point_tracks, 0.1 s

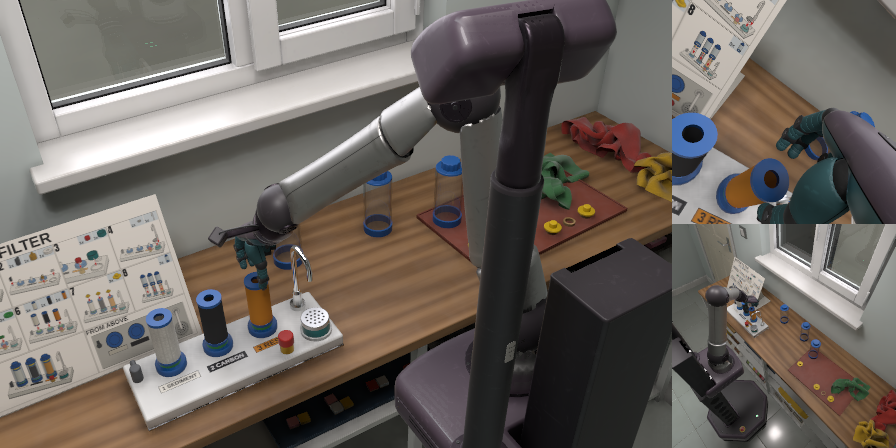R -151 89 1353, 2 81 59, -47 -51 72, 56, tips 15 11 125, 24 82 126, 6 82 125, -10 41 61, -22 41 55. Base. Camera 1868, -4 -79 -61
0: (248.2, 218.5, 1.282)
1: (262.1, 282.4, 1.325)
2: (246.0, 259.7, 1.380)
3: (0.015, 0.011, 0.125)
4: (0.024, 0.082, 0.126)
5: (0.006, 0.082, 0.125)
6: (-0.010, 0.041, 0.061)
7: (-0.022, 0.041, 0.055)
base: (0.000, 0.000, 0.000)

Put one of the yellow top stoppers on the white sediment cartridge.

0: (248.0, 217.0, 1.281)
1: (262.0, 281.1, 1.323)
2: (245.9, 258.5, 1.378)
3: (0.016, 0.010, 0.125)
4: (0.024, 0.083, 0.126)
5: (0.006, 0.083, 0.125)
6: (-0.010, 0.041, 0.064)
7: (-0.021, 0.039, 0.058)
